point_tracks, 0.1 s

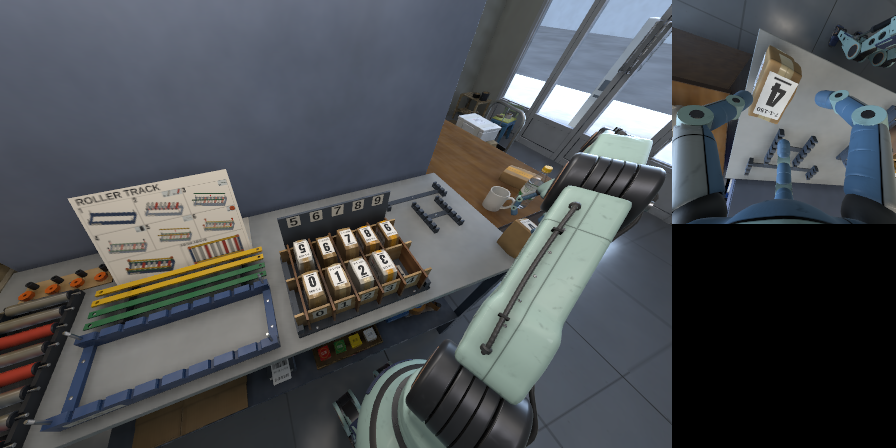R 628 -12 721, -11 70 71, -97 7 -23, 79, tips 0 -48 147, 41 24 147, -41 24 146. Base. Head -30 47. Camera 1528, 0 -68 -74
0: (561.0, 189.3, 0.636)
1: (541.7, 218.1, 0.733)
2: (518.0, 220.2, 0.710)
3: (0.000, -0.048, 0.147)
4: (0.041, 0.024, 0.147)
5: (-0.041, 0.024, 0.146)
base: (0.000, 0.000, 0.000)
head: (-0.531, 0.828)

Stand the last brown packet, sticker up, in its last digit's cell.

0: (562.9, 189.6, 0.639)
1: (543.7, 218.0, 0.736)
2: (519.9, 220.4, 0.714)
5: (-0.042, 0.024, 0.147)
head: (-0.531, 0.826)
